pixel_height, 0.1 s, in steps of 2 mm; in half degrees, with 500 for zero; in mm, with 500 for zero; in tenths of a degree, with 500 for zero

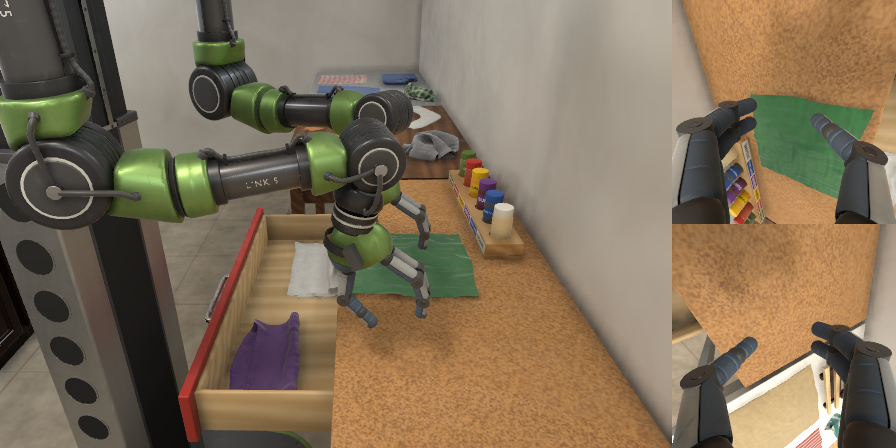R 73 429 572, 43 90 -9, 88 -44 -18, 60, tips 0 -39 145, 12 38 147, -12 38 147. L 105 429 761, 43 90 -10, -88 44 18, 60, tips 0 39 145, 12 -38 147, -12 -38 146. Base. Camera 1369, -1 45 89, 100 2 0

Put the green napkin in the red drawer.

R416312471499501498501t500499500i500500500m500500500 L422245471501500498501t500500500i500500500m500500500 B500500500
